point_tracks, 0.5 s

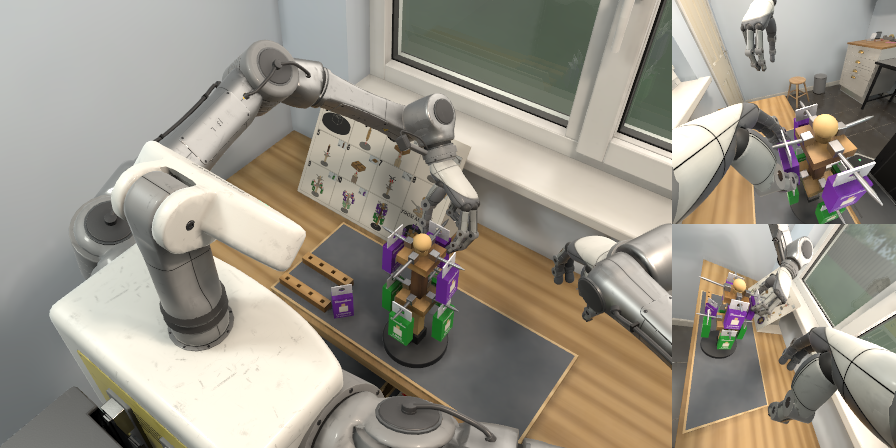R 384 113 1032, 5 69 72, -18 -70 69, 60, tips 12 12 134, 26 89 136, 7 89 136, -11 43 71. L 198 28 1229, -27 88 39, -77 -43 46, 44, tips 14 -20 134, 26 -80 135, 7 -80 135, -11 -46 60. Base. Camera 1192, -5 -69 -72
0: (592.0, 243.5, 0.945)
1: (585.6, 313.6, 1.004)
2: (563.5, 274.6, 1.059)
3: (0.012, 0.012, 0.134)
4: (0.026, 0.089, 0.136)
5: (0.007, 0.089, 0.136)
6: (-0.011, 0.043, 0.071)
10: (459.9, 180.7, 1.182)
11: (424.6, 230.4, 1.244)
12: (452.8, 245.3, 1.214)
13: (0.014, -0.020, 0.134)
14: (0.026, -0.080, 0.135)
15: (0.007, -0.080, 0.135)
16: (-0.011, -0.046, 0.060)
base: (0.000, 0.000, 0.000)

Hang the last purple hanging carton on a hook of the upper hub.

0: (591.8, 243.4, 0.945)
1: (585.5, 313.6, 1.004)
2: (563.3, 274.4, 1.060)
5: (0.007, 0.088, 0.136)
10: (470.0, 155.6, 1.161)
11: (430.0, 205.6, 1.226)
12: (466.2, 223.9, 1.189)
13: (0.013, -0.013, 0.134)
14: (0.026, -0.089, 0.135)
15: (0.007, -0.089, 0.135)
16: (-0.011, -0.045, 0.068)
